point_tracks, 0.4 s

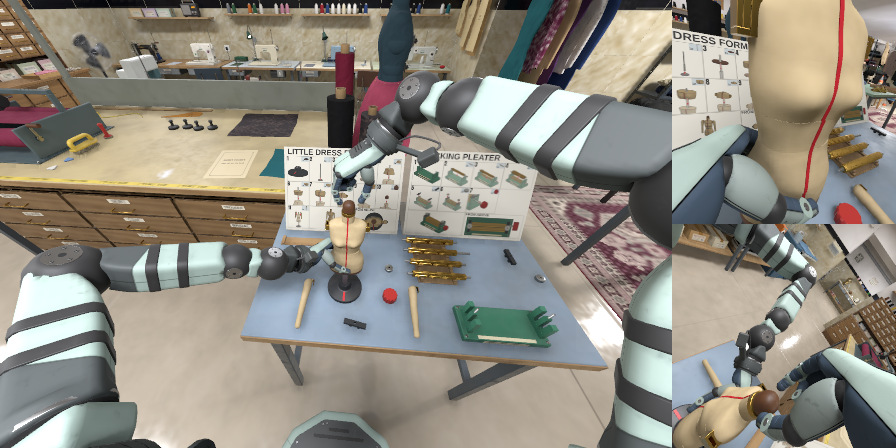R 29 -49 446, -1 71 70, -99 7 -8, 18, tips 13 18 104, 12 61 105, 5 36 62, -8 34 56. L 32 95 587, 83 48 27, -18 69 -70, 55, tips 13 -9 105, 18 -77 107, 4 -74 106, -11 -73 102. Base. Head 5 44. Camera 620, 0 -71 -70
0: (353.5, 139.9, 0.362)
1: (359.0, 197.9, 0.447)
2: (340.2, 199.2, 0.444)
3: (0.013, 0.018, 0.104)
4: (0.012, 0.061, 0.105)
5: (0.005, 0.036, 0.062)
6: (-0.008, 0.034, 0.056)
10: (307.7, 238.1, 0.554)
11: (345.3, 271.5, 0.561)
12: (349.2, 248.4, 0.613)
13: (0.013, -0.009, 0.105)
14: (0.018, -0.077, 0.107)
15: (0.004, -0.074, 0.106)
16: (-0.011, -0.073, 0.102)
base: (0.000, 0.000, 0.000)
head: (0.080, 0.773)

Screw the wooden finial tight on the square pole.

0: (353.4, 134.8, 0.356)
1: (358.9, 194.6, 0.442)
2: (340.1, 195.8, 0.439)
3: (0.012, 0.018, 0.104)
5: (0.005, 0.036, 0.063)
10: (307.7, 238.0, 0.554)
11: (345.6, 268.9, 0.566)
12: (348.8, 250.5, 0.608)
13: (0.012, -0.022, 0.104)
15: (0.003, -0.065, 0.105)
16: (-0.011, -0.071, 0.102)
